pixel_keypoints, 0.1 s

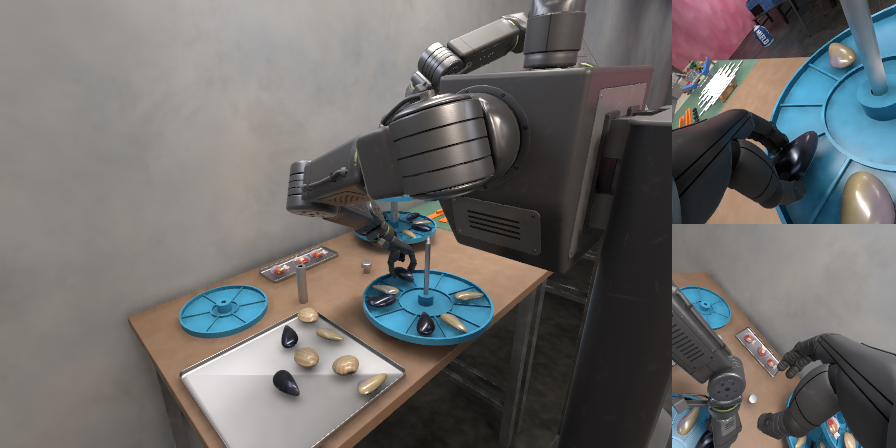R 137 -173 872, 5 93 35, -78 -19 59, 49, tips 13 9 104, 20 70 105, 5 70 105, -8 34 55, -18 33 50. L 178 134 1017, 4 93 35, -93 16 -32, 29, tips 13 -18 104, 20 -59 105, 6 -60 105, -9 -36 47, -18 -35 43. Base. Camera 566, -5 -93 -35

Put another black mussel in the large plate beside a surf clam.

R558308500571390498543387502t500500500i500500500m500500500r500500500l500500500 L565512501558574503570571498t500489498i499505499m500505499r500500500l500500500 B500500500
